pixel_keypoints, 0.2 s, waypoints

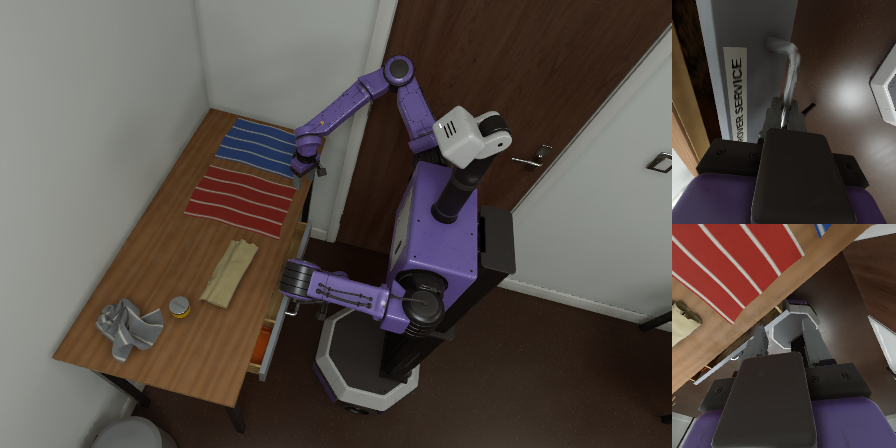R -115 -152 1410, -13 56 82, 66 -56 49, 51. L -129 265 1430, -66 31 68, 72 52 46, 12. Base. Camera 1365, 14 -56 -82

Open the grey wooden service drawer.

R469400500 L490600500472612499467608502 B500500500
